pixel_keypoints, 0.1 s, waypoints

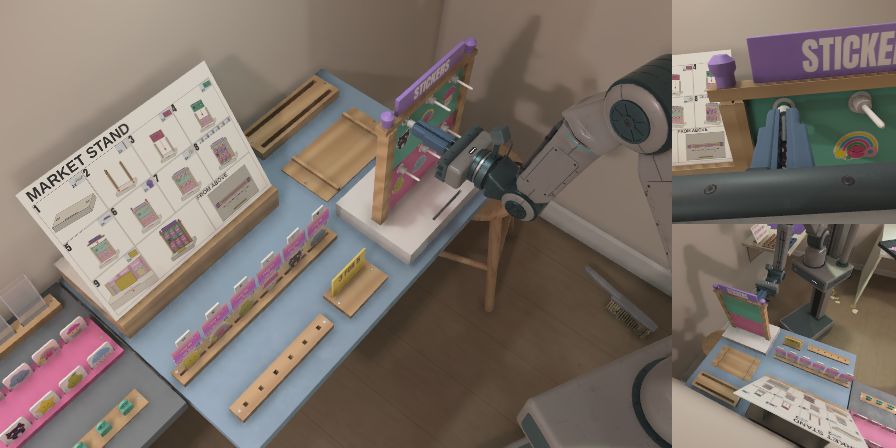R 152 -170 1230, -76 -54 36, 65 -62 44, 4. Base. Camera 1218, 1 -57 -83

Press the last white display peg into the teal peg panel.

R632402504573356506580347504 B500500500
